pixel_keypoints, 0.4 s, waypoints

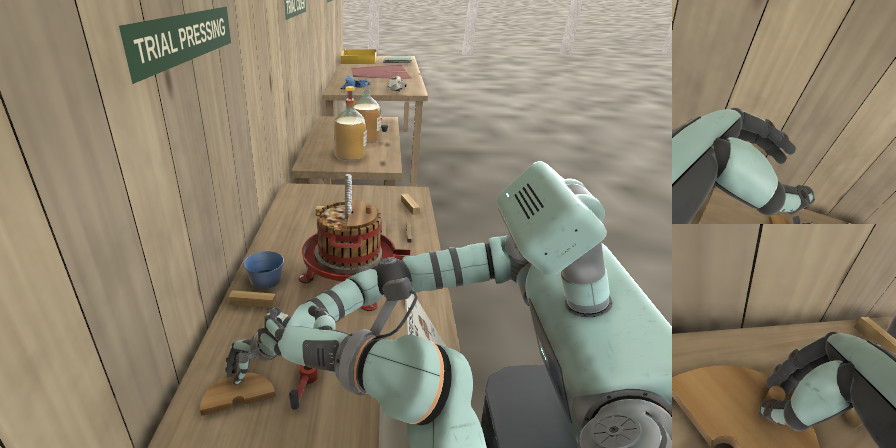R -229 342 1001, -34 91 24, -55 -40 74, 12, tips 13 25 105, 20 48 105, 5 51 105. L -52 117 566, -23 -19 95, 97 -13 21, 34, tips 13 -15 105, 20 -62 105, 6 -63 105. Base. Camera 816, -2 -87 -48

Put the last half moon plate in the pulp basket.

R414657500402733497395715503t500497500i500508500m500505500 L475703500479629500437640500t500500500i500500500m500500500 B500500500
